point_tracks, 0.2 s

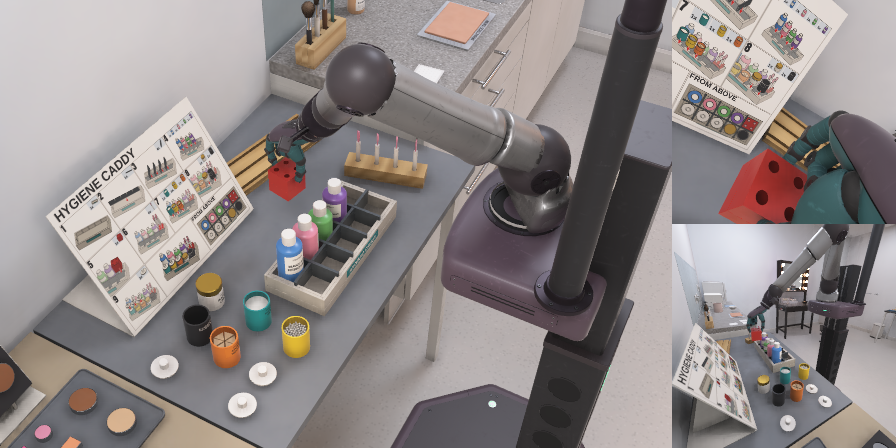R -101 -111 1740, 0 70 71, -76 -46 46, 32, tips 15 15 124, 15 78 125, 6 45 63, -10 42 56, -22 42 51. Base. Camera 1357, 0 -71 -71
0: (282.7, 122.5, 1.654)
1: (294.8, 174.2, 1.728)
2: (276.2, 163.2, 1.752)
3: (0.015, 0.015, 0.124)
4: (0.015, 0.078, 0.125)
5: (0.006, 0.045, 0.063)
6: (-0.010, 0.042, 0.056)
7: (-0.022, 0.042, 0.051)
base: (0.000, 0.000, 0.000)

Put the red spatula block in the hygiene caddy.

0: (309.8, 102.1, 1.663)
1: (318.5, 152.7, 1.740)
2: (304.1, 146.1, 1.755)
3: (0.015, 0.030, 0.122)
4: (0.016, 0.063, 0.123)
5: (0.006, 0.044, 0.063)
6: (-0.010, 0.043, 0.056)
7: (-0.021, 0.041, 0.051)
